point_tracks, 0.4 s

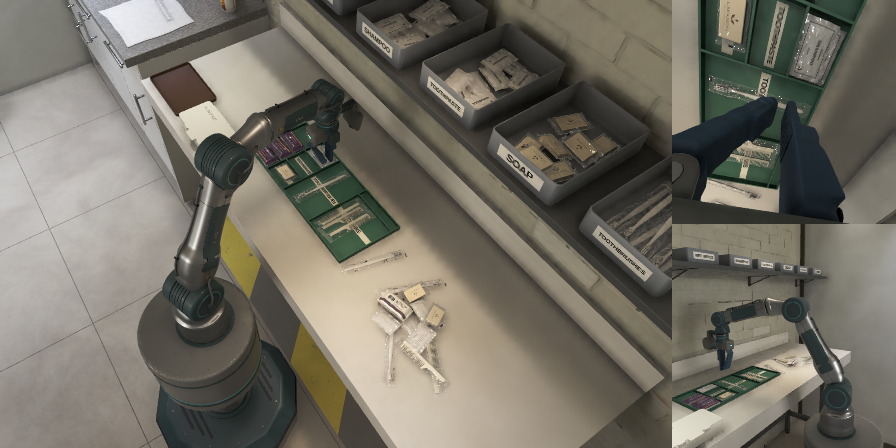R -26 -206 1772, 0 57 82, 83 -46 32, 10. Base. Camera 1422, 0 -58 -81
0: (326.0, 128.5, 1.673)
1: (322.3, 158.1, 1.767)
2: (330.6, 153.9, 1.777)
base: (0.000, 0.000, 0.000)

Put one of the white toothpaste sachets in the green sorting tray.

0: (336.1, 155.8, 1.607)
1: (333.1, 184.4, 1.702)
2: (338.8, 181.4, 1.708)
